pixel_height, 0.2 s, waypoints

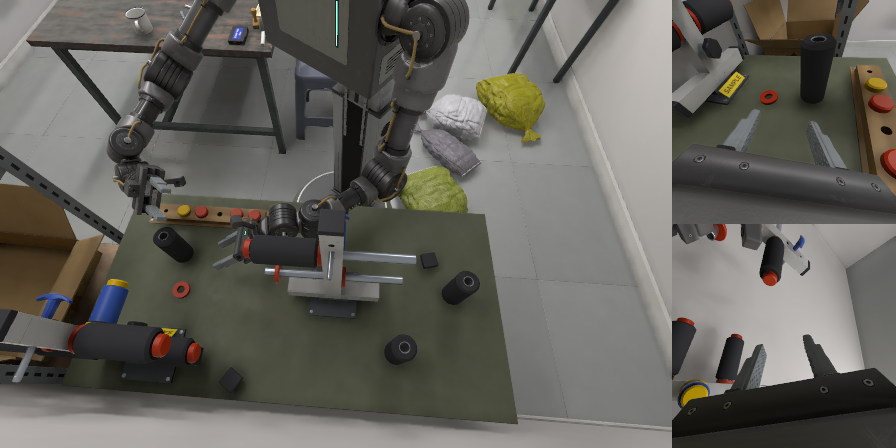R -376 591 351, 68 -39 -62, 28 -64 71, 52. L -310 800 316, -86 46 -23, -9 31 95, 66. Base. Camera 884, 0 89 45, 100 0 0

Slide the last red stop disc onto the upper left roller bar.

R161203293 L197267074519493487500 B500500500
